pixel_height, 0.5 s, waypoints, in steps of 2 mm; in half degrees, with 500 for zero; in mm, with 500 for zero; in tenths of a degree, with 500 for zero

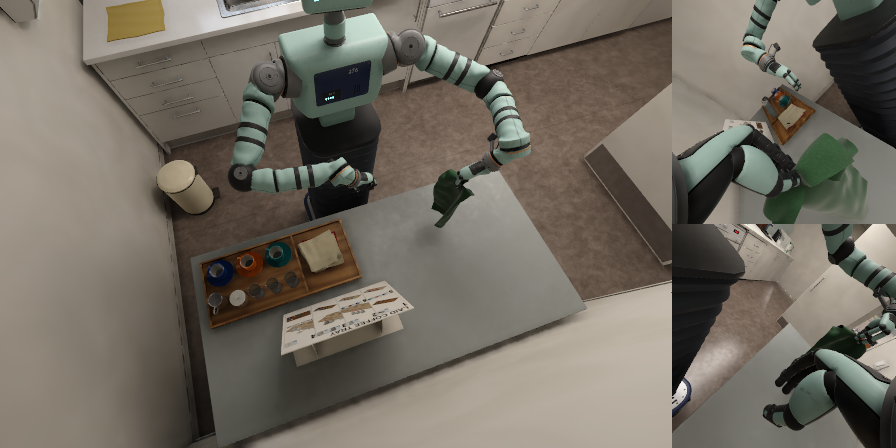R 84 980 564, 0 100 0, 95 0 32, 25, tips 13 20 104, 18 57 105, 3 58 105. L 405 901 536, 0 100 1, 95 0 33, 0, tips 13 -29 105, 18 -41 105, 4 -40 105. Base. Camera 2066, -2 92 40, 100 2 0

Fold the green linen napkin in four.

R362187543500500500501t500499500i500500500m500500501 L437191583499501500500t503473487i498519490m500509495
